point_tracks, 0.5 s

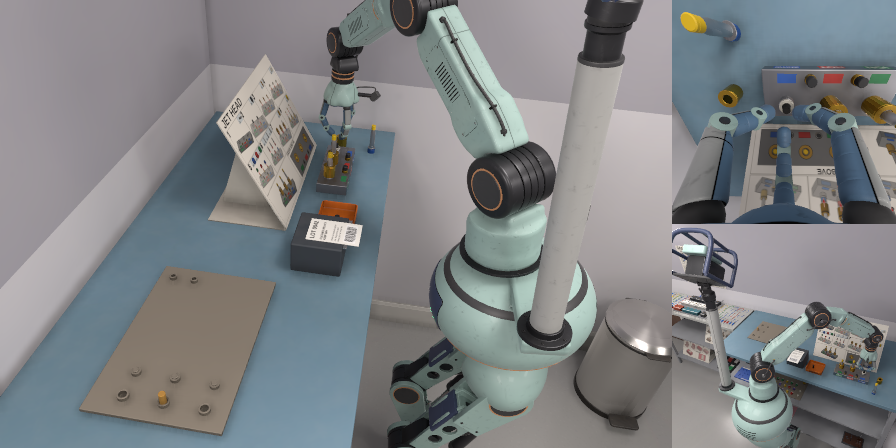R 9 -256 1535, -6 79 61, -61 45 -65, 24, tips 0 -20 147, 17 10 146, -17 10 146. Base. Camera 807, 6 -80 -60
0: (340.8, 89.7, 1.462)
1: (342.9, 127.7, 1.549)
2: (333.4, 133.2, 1.521)
3: (0.000, -0.020, 0.147)
4: (0.017, 0.010, 0.146)
5: (-0.017, 0.010, 0.146)
base: (0.000, 0.000, 0.000)

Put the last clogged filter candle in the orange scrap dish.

0: (338.9, 92.6, 1.463)
1: (341.0, 130.5, 1.550)
2: (331.3, 136.0, 1.521)
5: (-0.018, 0.010, 0.147)
